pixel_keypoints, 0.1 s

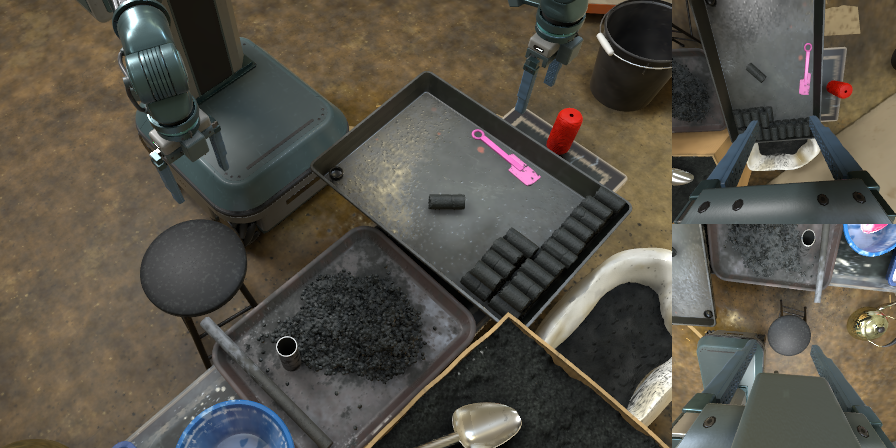R -219 -73 980, 4 50 86, -73 60 -32, 80. L 346 -228 1046, 6 51 86, 70 -63 33, 74. Camera 1590, -4 -50 -86

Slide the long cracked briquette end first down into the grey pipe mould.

R346361500390406500340459500 L695223501695284496673325500
